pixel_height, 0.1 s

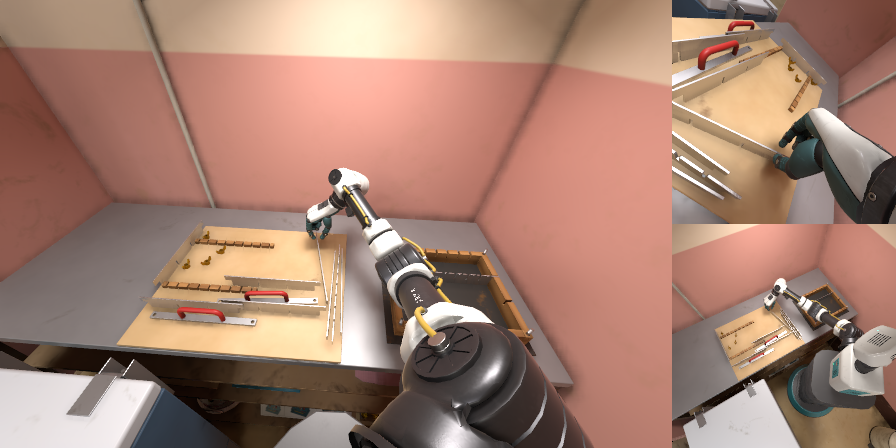R -50 555 606, -5 100 -1, -100 -5 -7, 4, tips 15 33 124, 16 61 126, 7 44 74, -10 40 66, -22 39 60. Base. Head -45 38. Camera 630, 1 64 77, 100 -2 0

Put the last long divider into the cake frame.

R323235081500507500499t500500500i500500500m500500500r500500499l500500500 B500500500
